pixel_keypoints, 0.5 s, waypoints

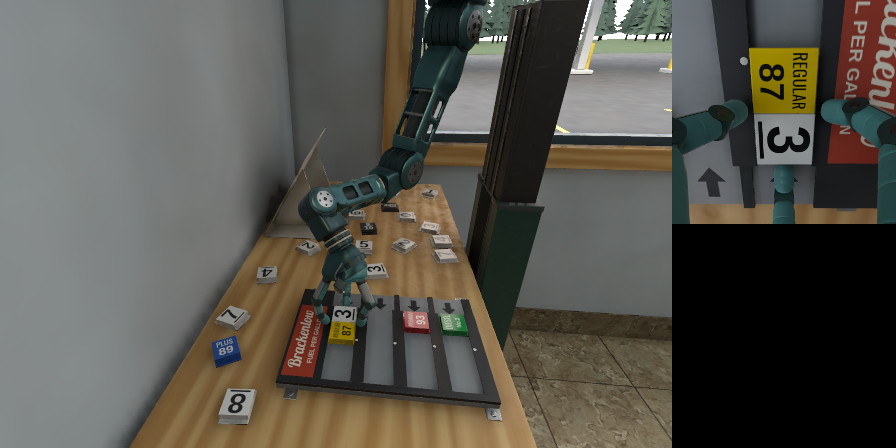R 18 194 784, 0 94 35, -80 -21 56, 68, tips 0 -42 152, 37 21 152, -37 21 153. Base. Camera 573, -1 -89 -47

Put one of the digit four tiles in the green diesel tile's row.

R487527524505615508472584544t500485500i513507500m487507500 B500500500
